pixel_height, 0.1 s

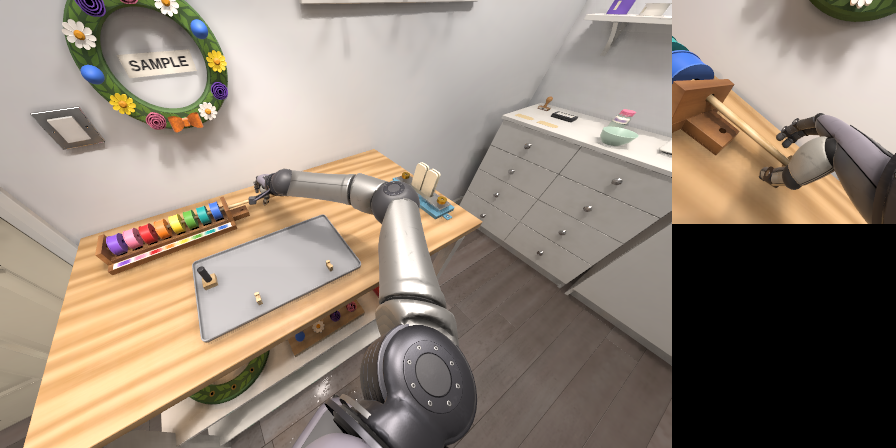R -246 467 589, -34 92 18, -47 -34 82, 40, tips 13 13 105, 20 65 105, 5 65 105, -9 34 55. Base. Head -50 45. Camera 516, 0 71 70, 100 0 0

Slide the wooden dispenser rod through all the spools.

R270192048497495506499t500500500i500499500m500500500r500500500
